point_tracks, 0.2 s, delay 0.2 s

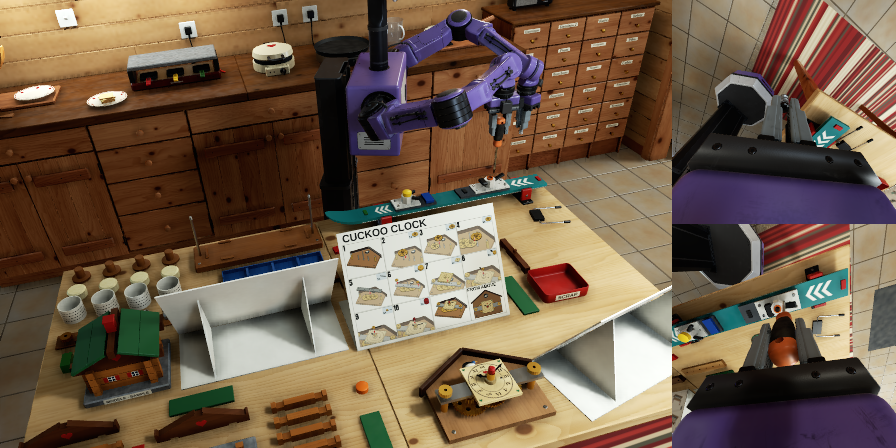R 523 -303 1816, 7 80 60, 99 -14 7, 33. L 675 -361 2046, 7 82 57, 57 44 -69, 12. Base. Camera 1078, -6 -82 -57
0: (501.5, 94.1, 1.745)
1: (489.7, 130.1, 1.814)
2: (505.5, 128.0, 1.818)
10: (525.1, 92.1, 1.978)
11: (524.5, 124.9, 2.035)
12: (517.5, 122.2, 2.058)
base: (0.000, 0.000, 0.000)

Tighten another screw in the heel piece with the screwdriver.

0: (509.6, 94.9, 1.752)
1: (503.1, 130.9, 1.817)
2: (506.2, 128.6, 1.829)
10: (525.2, 92.0, 1.978)
11: (523.2, 124.4, 2.039)
12: (518.8, 122.6, 2.053)
